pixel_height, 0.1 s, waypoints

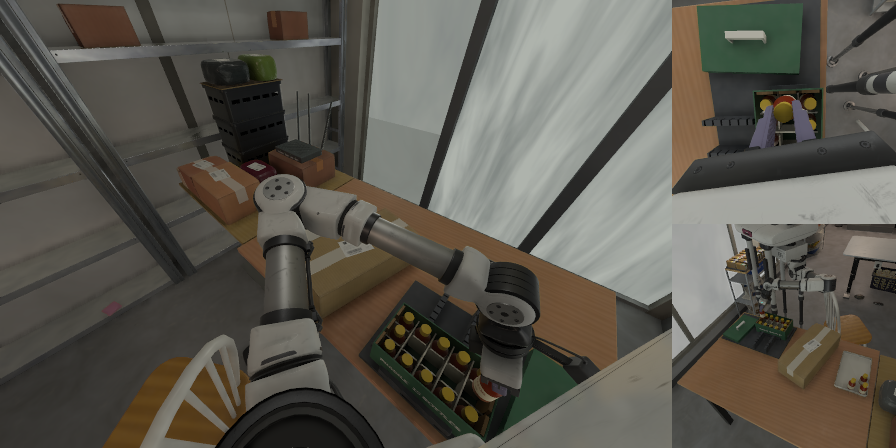R 296 475 120, 31 93 -20, -54 0 -84, 24. Base. Head -21 41. Camera 669, 0 66 75, 100 0 0

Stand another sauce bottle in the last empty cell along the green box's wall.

R491382164500499500497 B500500500 E501500
